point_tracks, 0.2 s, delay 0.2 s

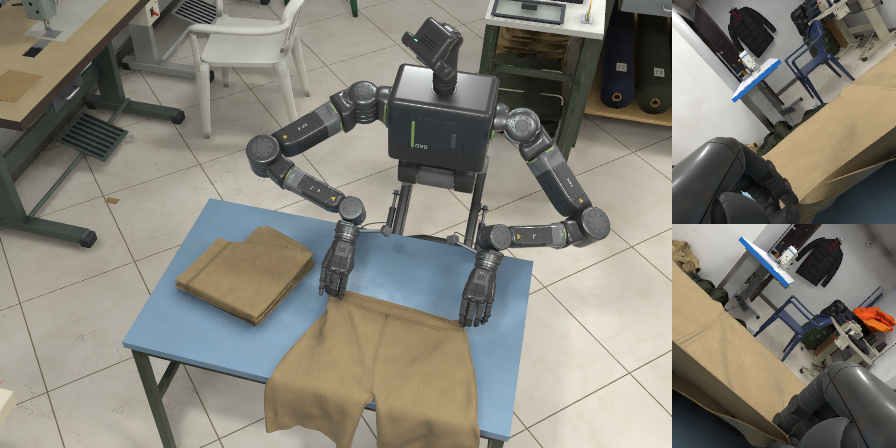R 8 184 1976, -15 91 39, -19 36 -91, 0, tips 16 40 124, 22 53 126, 3 47 125, -12 47 122, -28 87 110. L 332 244 1906, -13 91 40, 34 -34 88, 0, tips 18 -49 120, 21 -62 126, 4 -53 124, -12 -51 122, -28 -53 109. Base. Camera 1565, -1 -72 -70
0: (345.4, 251.9, 1.929)
1: (338.8, 290.7, 1.985)
2: (337.4, 294.0, 1.967)
3: (0.016, 0.040, 0.124)
4: (0.022, 0.053, 0.126)
5: (0.003, 0.047, 0.125)
6: (-0.012, 0.047, 0.122)
7: (-0.028, 0.087, 0.110)
10: (474.4, 277.4, 1.858)
11: (465.5, 316.9, 1.914)
12: (464.1, 320.4, 1.897)
13: (0.018, -0.049, 0.120)
14: (0.021, -0.062, 0.126)
15: (0.004, -0.053, 0.124)
16: (-0.012, -0.051, 0.122)
17: (-0.028, -0.053, 0.109)
base: (0.000, 0.000, 0.000)

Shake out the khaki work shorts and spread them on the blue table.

0: (348.5, 242.7, 1.953)
1: (342.3, 280.7, 2.012)
2: (340.9, 284.1, 1.994)
3: (0.022, 0.081, 0.097)
4: (0.018, 0.024, 0.111)
5: (0.006, 0.034, 0.117)
6: (-0.012, 0.048, 0.122)
7: (-0.028, 0.088, 0.109)
10: (476.7, 267.4, 1.881)
11: (468.3, 306.2, 1.939)
12: (466.9, 309.8, 1.922)
13: (0.021, -0.080, 0.100)
14: (0.020, -0.033, 0.113)
15: (0.005, -0.044, 0.119)
